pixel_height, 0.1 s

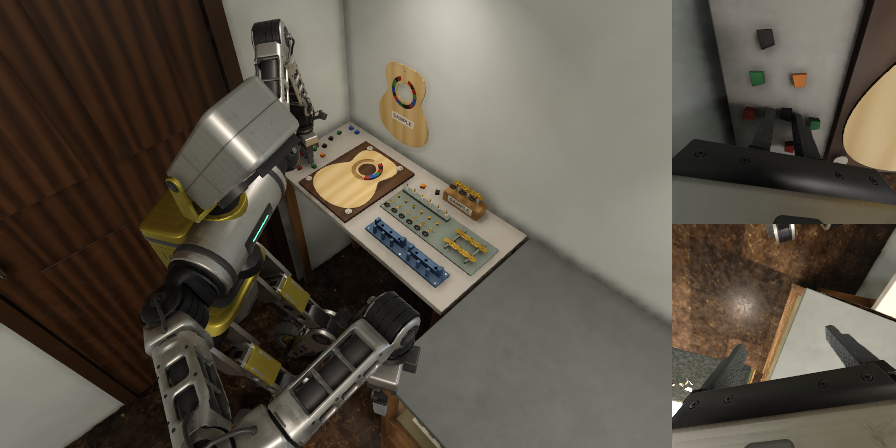R 38 728 265, 0 100 0, 31 0 95, 110. L -171 944 1121, 0 100 0, 48 0 -88, 25. Base. Camera 950, -6 76 65, 100 8 0

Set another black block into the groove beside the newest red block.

L308156006500500500475 B500500500
